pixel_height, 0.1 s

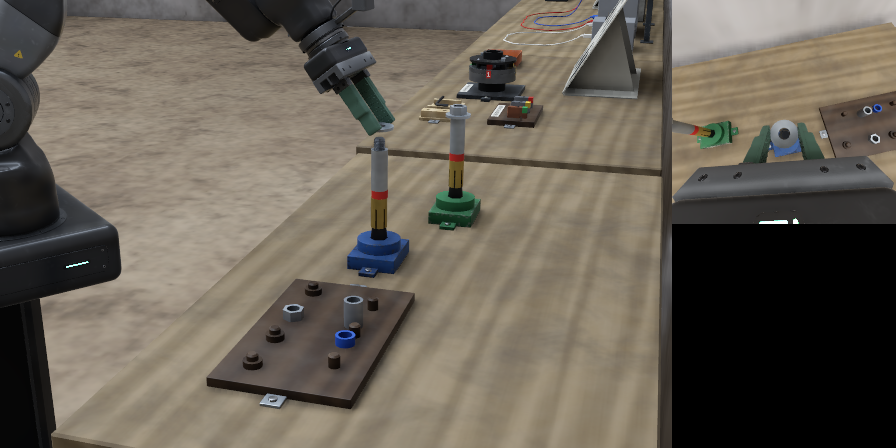R 56 328 1311, 55 79 -26, -44 0 -90, 38. Camera 538, 0 34 94, 100 1 0

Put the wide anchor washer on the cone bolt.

R378123207500500500462
